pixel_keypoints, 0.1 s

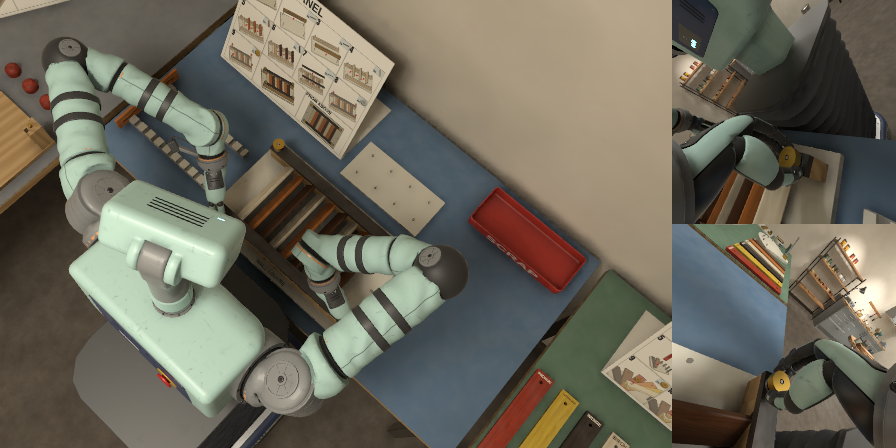R 5 188 1411, -5 32 95, 44 86 -27, 20, tips 12 23 104, 20 55 105, 5 56 105. L -266 -47 1476, -5 32 94, -21 -93 31, 21, tips 12 -23 104, 20 -56 105, 5 -55 105. Base. Camera 2305, 5 -32 -95

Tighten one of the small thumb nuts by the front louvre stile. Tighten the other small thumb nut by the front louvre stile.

R505612500501620499502638501t502516496i499492498m500493498 L375438500383461499380476501t502488497i499508498m500506498 B500500500
